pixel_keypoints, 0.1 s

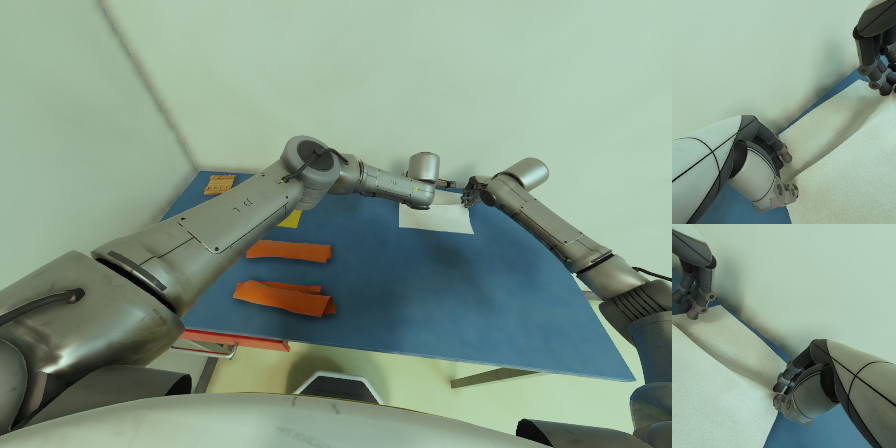R 462 -72 787, 0 64 77, 9 -77 63, 0, tips 18 45 132, 25 60 134, 6 61 134, -11 57 131. L 267 -92 809, 0 64 77, -20 76 -62, 29, tips 15 -28 134, 25 -73 135, 6 -73 135, -12 -74 131. Base. Head 6 50. Camera 737, 0 -64 -77

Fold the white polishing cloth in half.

R648425492631470492630463493t500507497i499495498m500499499r500500500 L583418493572467489573452498t499502500i500497500m500498500r500498500 B500500500 E500500
